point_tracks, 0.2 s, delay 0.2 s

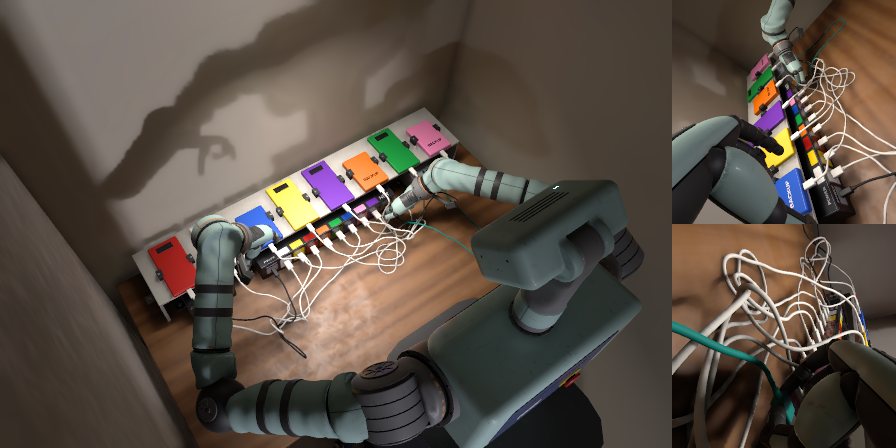R 152 -28 1504, -29 25 92, -81 45 -38, 4, tips 14 27 91, 15 50 92, 6 38 52. L -159 62 1183, -9 49 87, -66 62 -43, 51, tips 13 4 104, 13 -82 105, 5 -37 62. Base. Camera 2074, 2 -54 -84
0: (408.9, 200.2, 1.393)
1: (394.0, 210.8, 1.509)
2: (387.3, 214.7, 1.500)
3: (0.014, 0.027, 0.091)
4: (0.015, 0.050, 0.092)
5: (0.006, 0.038, 0.052)
10: (259.5, 224.7, 1.079)
11: (249.0, 262.8, 1.168)
12: (272.5, 241.4, 1.198)
13: (0.013, 0.004, 0.104)
14: (0.013, -0.082, 0.105)
15: (0.005, -0.037, 0.062)
base: (0.000, 0.000, 0.000)

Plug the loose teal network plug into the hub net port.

0: (408.5, 199.8, 1.393)
1: (393.2, 210.6, 1.508)
2: (387.5, 213.9, 1.500)
3: (0.015, 0.037, 0.086)
4: (0.016, 0.040, 0.088)
10: (259.6, 224.7, 1.079)
11: (249.0, 262.8, 1.168)
12: (272.6, 241.5, 1.198)
13: (0.012, 0.004, 0.105)
14: (0.013, -0.083, 0.105)
